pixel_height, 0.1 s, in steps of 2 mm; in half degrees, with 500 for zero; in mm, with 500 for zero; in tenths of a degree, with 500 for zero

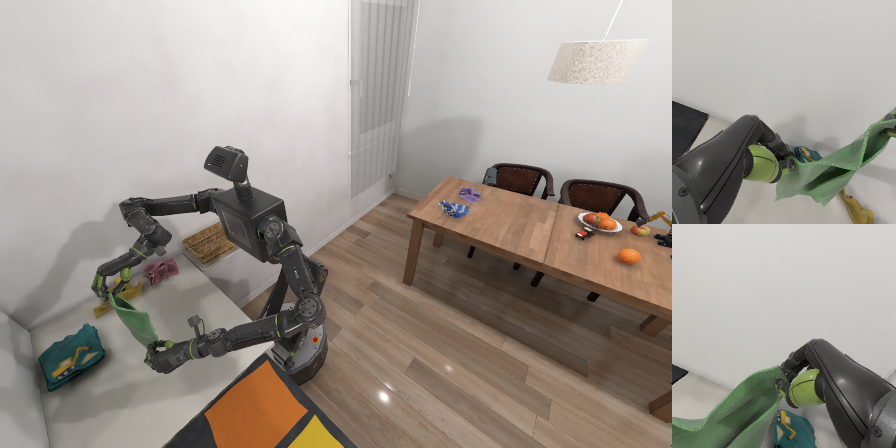R -736 623 520, -24 82 -52, -58 -55 -60, 0, tips 17 44 122, 20 59 126, 4 56 124, -12 52 121, -28 54 109. L -605 758 424, -85 25 47, 50 7 86, 0, tips 15 -36 126, 20 -51 126, 4 -50 125, -12 -47 122, -28 -49 109. Base. Camera 1774, -2 58 81, 100 4 0

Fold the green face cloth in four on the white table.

R111293573500497498500t500513494i500488496m500496498r500500500l500500500 L152344510496515493500t503473489i499513495m500505497r500500500l500500500 B500500500
